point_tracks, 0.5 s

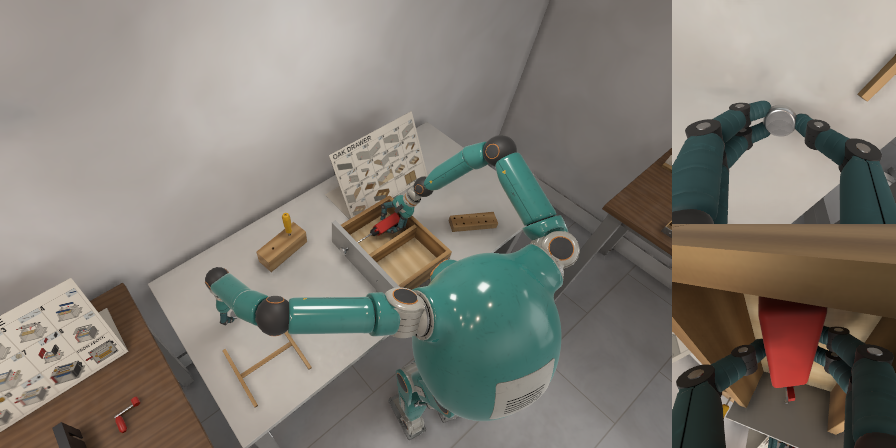R 197 -6 1667, -47 53 70, 60 78 -18, 35, tips 0 -22 142, 12 30 148, -12 30 148. L -343 304 1447, 2 61 80, -39 74 -55, 20, tips 0 17 144, 12 -20 147, -12 -20 146. Base. Camera 1403, -2 -60 -80
0: (403.9, 204.1, 1.582)
1: (381.4, 216.0, 1.672)
2: (390.2, 227.0, 1.662)
3: (0.000, -0.022, 0.142)
4: (0.012, 0.030, 0.148)
5: (-0.012, 0.030, 0.148)
10: (225.4, 296.7, 1.352)
11: (230.1, 318.5, 1.436)
12: (236.2, 308.4, 1.459)
13: (0.000, 0.017, 0.144)
14: (0.012, -0.020, 0.147)
15: (-0.012, -0.020, 0.146)
base: (0.000, 0.000, 0.000)

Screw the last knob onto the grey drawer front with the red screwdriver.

0: (405.5, 196.7, 1.548)
1: (383.7, 210.8, 1.636)
2: (390.1, 218.9, 1.628)
3: (0.000, 0.017, 0.119)
4: (0.012, -0.009, 0.131)
5: (-0.012, -0.010, 0.130)
10: (234.0, 294.0, 1.350)
11: (245.9, 313.0, 1.440)
12: (248.8, 306.2, 1.452)
13: (0.000, -0.015, 0.124)
14: (0.012, 0.011, 0.132)
15: (-0.012, 0.011, 0.132)
